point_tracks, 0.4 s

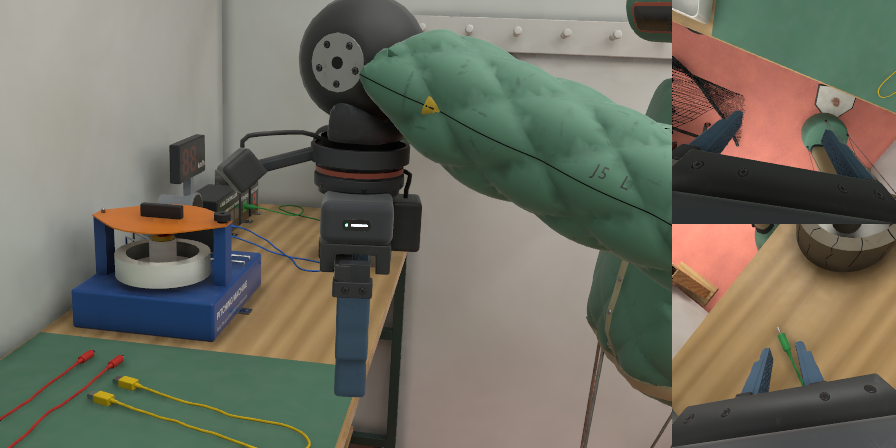R 39 -33 2113, 28 95 -15, -79 14 -60, 33. L 12 89 583, -3 96 26, 4 -26 96, 110. Base. Camera 572, 3 -96 -26
0: (337.0, 169.7, 2.131)
1: (356.8, 209.7, 2.129)
2: (341.8, 212.2, 2.097)
10: (357.7, 185.4, 0.552)
11: (352.9, 309.4, 0.646)
12: (349.0, 380.5, 0.521)
base: (0.000, 0.000, 0.000)

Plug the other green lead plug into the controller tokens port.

0: (339.6, 179.6, 2.125)
1: (359.5, 219.7, 2.124)
2: (344.6, 222.4, 2.091)
10: (357.7, 185.5, 0.552)
11: (352.9, 309.4, 0.646)
12: (348.9, 380.7, 0.521)
